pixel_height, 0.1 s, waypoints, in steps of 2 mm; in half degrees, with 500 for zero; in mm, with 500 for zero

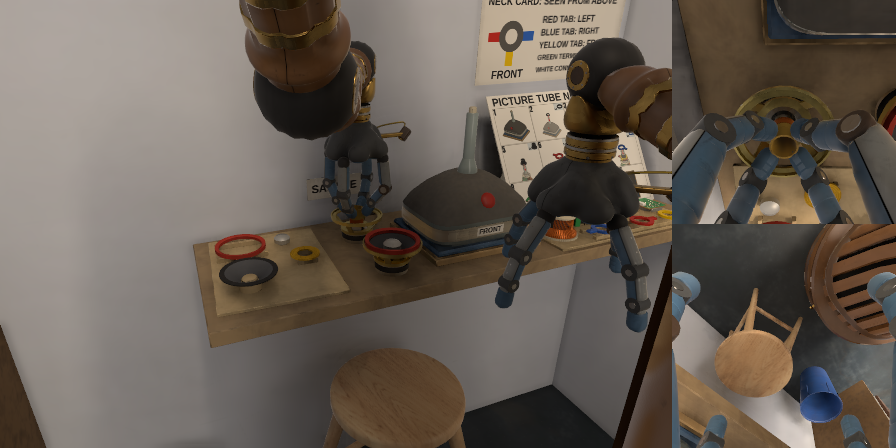R 322 342 579, 0 100 0, -92 0 -40, 195, tips 0 -110 179, 109 0 179, 0 109 179, -109 0 179. L 33 347 900, 0 100 -1, 90 0 -43, 25, tips 0 23 178, 22 0 179, 0 -22 179, -21 0 179. Camera 1180, -1 39 92, 100 2 0

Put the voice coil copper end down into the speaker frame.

R563277419500500500500r500500500 L355214406501499500486t500497498i491500496m500507497r508499497
